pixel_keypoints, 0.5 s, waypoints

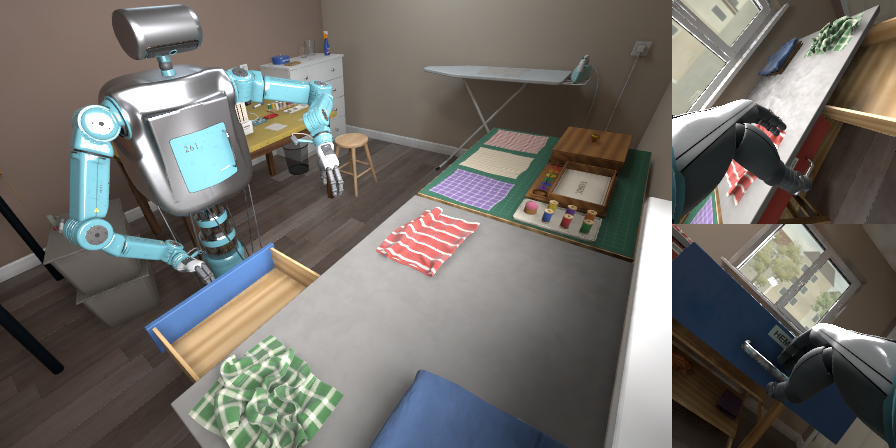R -423 214 1089, 59 80 3, 50 -34 -80, 32, tips 15 23 124, 21 71 126, 4 71 125. L -19 -125 1060, 8 83 55, -42 -47 78, 81, tips 15 1 124, 21 -94 125, 4 -95 125. Base. Camera 1461, -7 -81 -58

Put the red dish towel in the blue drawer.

R345524473365570487370565480t500497500i500503500m500503500 L488390496486433497497450495t500500500i500499500m500500500 B500500500
